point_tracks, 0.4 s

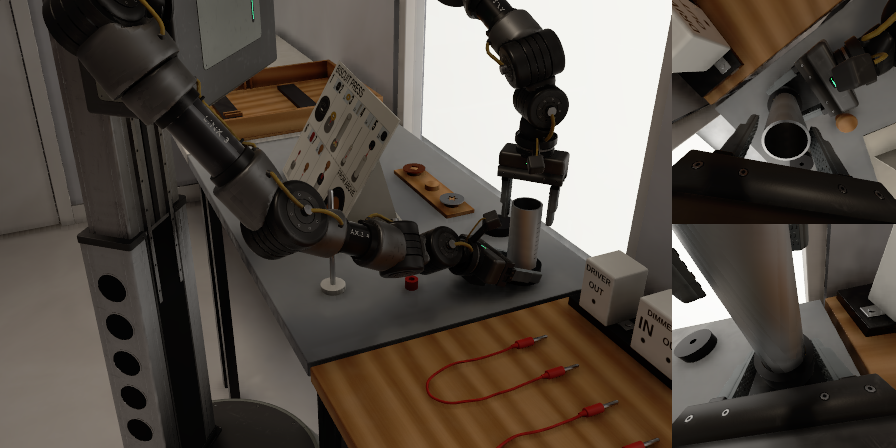R 342 79 1372, 84 16 52, 42 42 -80, 73. L 342 -18 1320, 2 88 48, -90 -19 40, 68. Base. Camera 748, -2 -88 -47
0: (471.2, 256.7, 1.309)
1: (503.8, 254.0, 1.410)
2: (535.1, 277.3, 1.335)
10: (533.7, 150.5, 1.263)
11: (502.4, 208.1, 1.337)
12: (551.6, 217.3, 1.302)
base: (0.000, 0.000, 0.000)

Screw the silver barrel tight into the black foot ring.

0: (471.2, 256.5, 1.309)
1: (505.4, 254.9, 1.405)
2: (533.3, 275.7, 1.339)
10: (533.4, 150.6, 1.263)
11: (501.2, 211.4, 1.327)
12: (551.6, 214.0, 1.314)
